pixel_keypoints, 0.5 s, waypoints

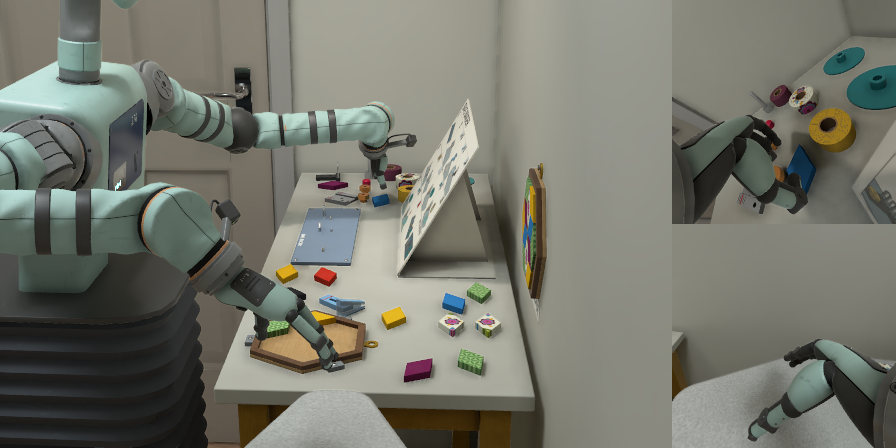R -47 136 1113, 27 74 62, 80 19 -57, 81, tips 13 -10 103, 18 89 104, 3 90 105. L 103 -85 2214, 12 93 35, 10 34 -94, 28, tips 13 -11 90, 13 -67 91, 5 -37 62. Base. Camera 705, -2 -94 -34

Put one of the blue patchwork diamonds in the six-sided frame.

R424566500424661500493695500 L536379498549455504540448499t500501500i500500500m500500500 B500500500
